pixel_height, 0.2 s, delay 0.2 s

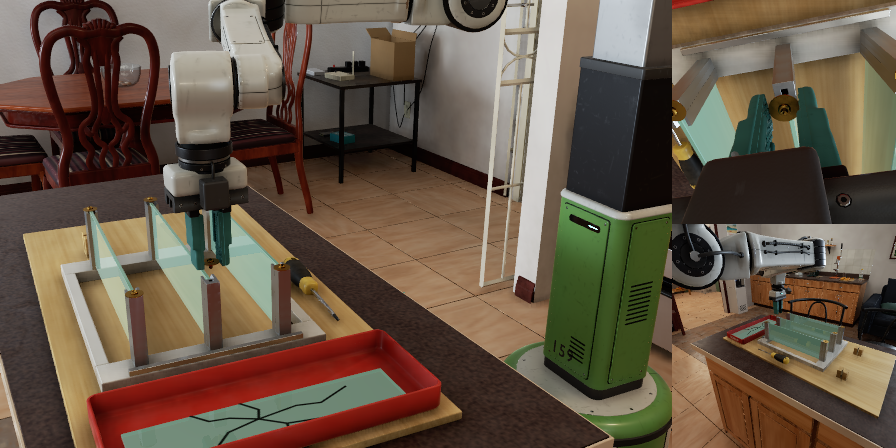R -160 383 904, 0 100 1, -90 1 -43, 22. Base. Camera 551, 0 35 94, 100 -1 0

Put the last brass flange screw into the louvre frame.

R209260161499500500498 B500500500
